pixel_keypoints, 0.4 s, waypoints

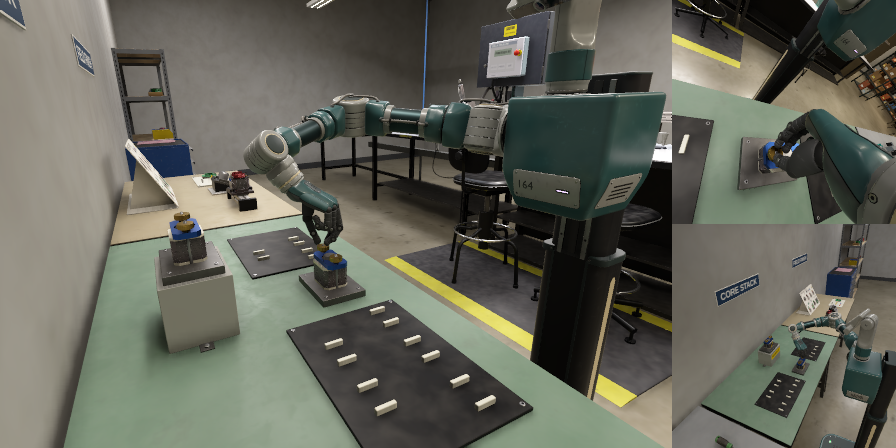R -30 32 838, 4 95 31, 100 -3 -4, 6, tips 15 36 124, 24 58 125, 6 57 125, -10 40 66, -22 39 60. Base. Camera 390, -3 -95 -31

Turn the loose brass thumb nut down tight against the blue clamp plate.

R483446504482525501489524509t499500500i500500500m500500500r500500498l500500500 B500500500
